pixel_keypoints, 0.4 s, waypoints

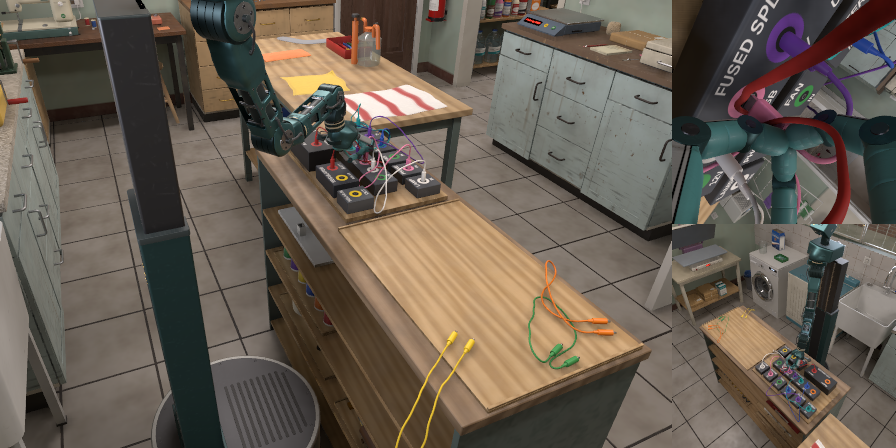R 96 -231 1716, 66 32 68, 55 -82 -15, 0, tips 0 -5 134, 9 5 137, -9 5 137. Base. Camera 1717, 1 -84 -54

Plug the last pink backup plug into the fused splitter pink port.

R505367501529393501531389502t500509494i482490484m518490484 B500500500
